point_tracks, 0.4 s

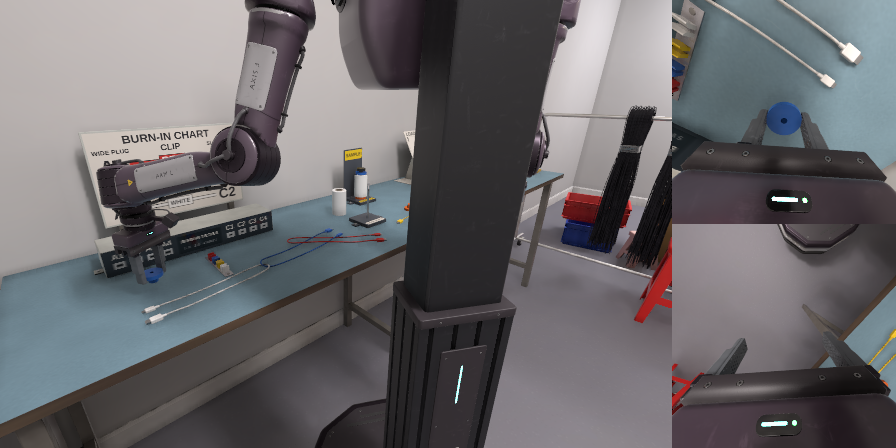R 514 -61 1055, 1 93 37, -97 -8 21, 110. L -442 117 791, 0 93 37, -33 35 -88, 46. Base. Camera 1230, -1 -93 -37
0: (502.8, 166.7, 1.011)
1: (518.2, 205.4, 1.041)
2: (474.4, 202.7, 1.069)
10: (139.4, 225.6, 0.746)
11: (138.7, 278.9, 0.762)
12: (161.5, 265.5, 0.820)
base: (0.000, 0.000, 0.000)

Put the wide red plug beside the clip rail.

0: (502.6, 166.5, 1.010)
1: (518.0, 205.2, 1.040)
2: (474.1, 202.5, 1.068)
10: (90.2, 235.0, 0.685)
11: (92.2, 292.0, 0.702)
12: (117.7, 278.2, 0.755)
